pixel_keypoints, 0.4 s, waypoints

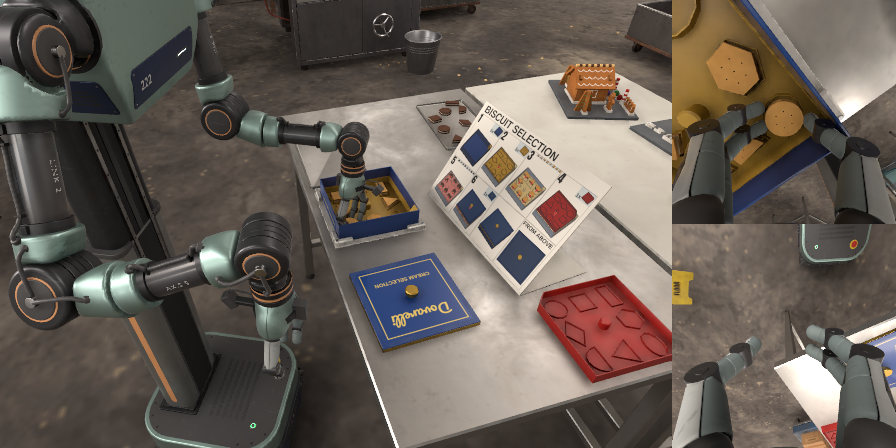R -83 208 742, 4 76 65, 18 -65 74, 50, tips 0 -34 145, 12 33 146, -12 33 146. L 39 -7 1220, -1 81 58, -50 50 -71, 40, tips 0 30 145, 12 -29 146, -12 -26 145. Base. Camera 822, -4 -76 -65

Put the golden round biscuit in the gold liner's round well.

R439619500443716503453665498t500500500i500500500m500500500 L515417481507487479520469485t500503499i500498500m500494501 B500500500
